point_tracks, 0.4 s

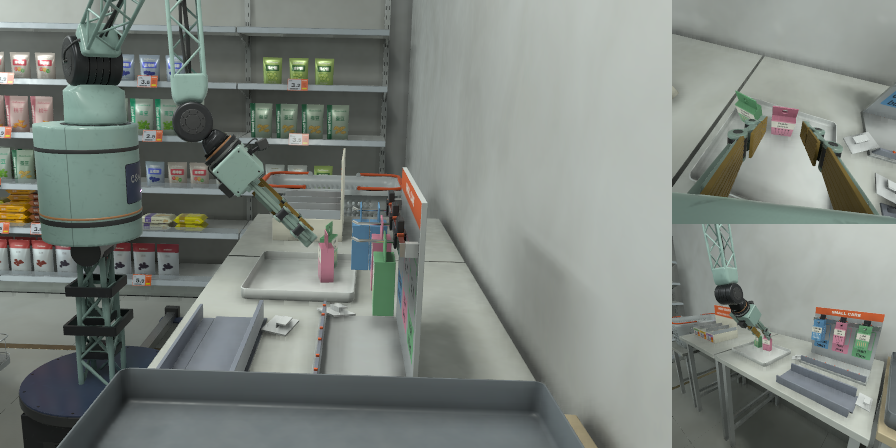R -74 15 1435, 68 68 26, 13 23 -96, 68. Base. Camera 458, 2 -97 -22
0: (264.5, 193.0, 1.404)
1: (300.7, 225.3, 1.477)
2: (304.0, 234.6, 1.392)
base: (0.000, 0.000, 0.000)

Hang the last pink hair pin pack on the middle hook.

0: (278.2, 208.7, 1.415)
1: (313.4, 240.1, 1.488)
2: (317.4, 250.1, 1.404)
